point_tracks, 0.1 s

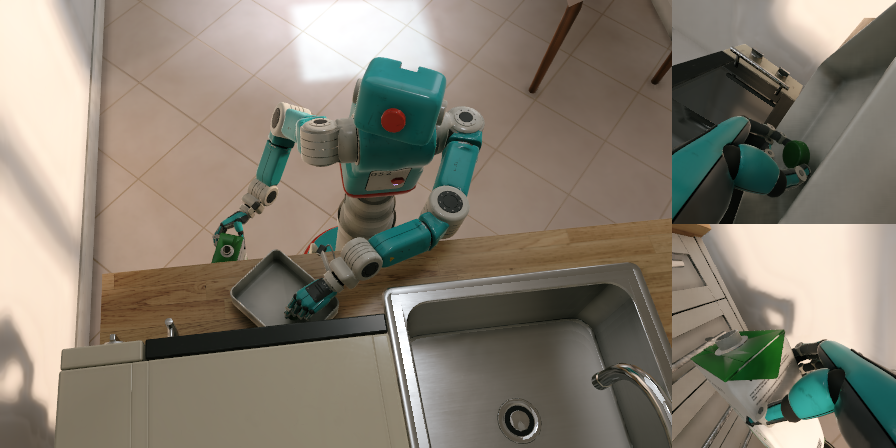R -264 55 1565, 0 98 -18, -100 -1 -6, 51, tips 9 -3 82, 14 58 83, 3 57 83, -9 54 80, -18 57 72. L -78 165 1174, -46 66 59, 66 -19 73, 14, tips 11 -14 82, 11 -45 83, 4 -30 42, -7 -29 37, -14 -28 34. Camera 2053, 6 -47 -88
0: (229.9, 197.7, 1.587)
1: (242.8, 245.2, 1.568)
2: (214.0, 244.9, 1.563)
3: (0.009, -0.003, 0.082)
4: (0.014, 0.058, 0.083)
5: (0.003, 0.057, 0.083)
6: (-0.009, 0.054, 0.080)
7: (-0.018, 0.057, 0.072)
10: (322.3, 271.9, 1.104)
11: (299.5, 309.2, 1.187)
12: (286.6, 314.5, 1.162)
13: (0.011, -0.014, 0.082)
14: (0.011, -0.045, 0.083)
15: (0.004, -0.030, 0.042)
16: (-0.007, -0.029, 0.037)
17: (-0.014, -0.028, 0.034)

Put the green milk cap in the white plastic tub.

0: (229.9, 197.6, 1.587)
1: (239.8, 245.1, 1.567)
2: (217.0, 244.8, 1.564)
3: (0.010, 0.017, 0.083)
4: (0.015, 0.046, 0.082)
5: (0.002, 0.051, 0.082)
6: (-0.009, 0.053, 0.081)
10: (322.1, 273.3, 1.109)
11: (296.9, 311.4, 1.187)
12: (289.1, 314.6, 1.172)
13: (0.011, -0.015, 0.082)
14: (0.011, -0.044, 0.083)
16: (-0.007, -0.028, 0.037)
